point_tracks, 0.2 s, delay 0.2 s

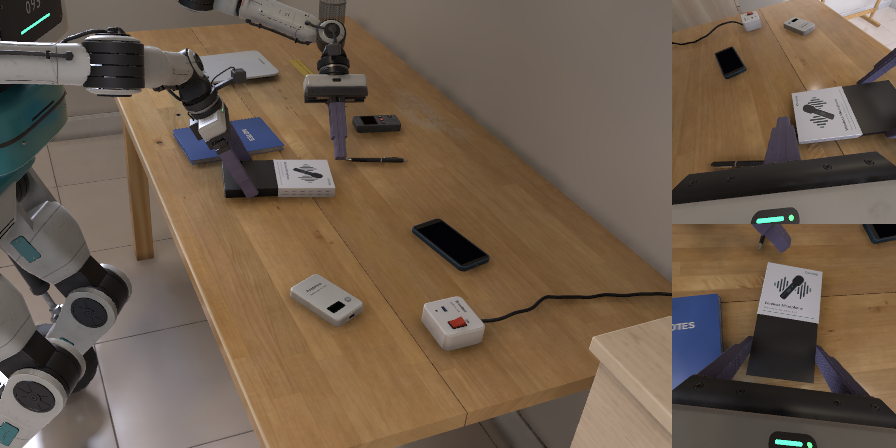R -178 -99 1562, 40 71 58, 17 56 -81, 111. L 9 -147 1605, 8 98 -19, -98 4 -18, 0. Base. Camera 817, 7 -83 -55
0: (218.3, 127.6, 1.493)
1: (244.6, 158.2, 1.615)
2: (249.5, 191.3, 1.509)
10: (335.0, 97.4, 1.628)
11: (334.6, 152.3, 1.603)
12: (344.1, 152.1, 1.607)
base: (0.000, 0.000, 0.000)

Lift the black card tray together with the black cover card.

0: (218.4, 127.6, 1.493)
1: (244.8, 158.9, 1.613)
2: (249.5, 190.5, 1.511)
10: (332.5, 116.8, 1.620)
11: (332.1, 172.3, 1.596)
12: (341.6, 172.0, 1.600)
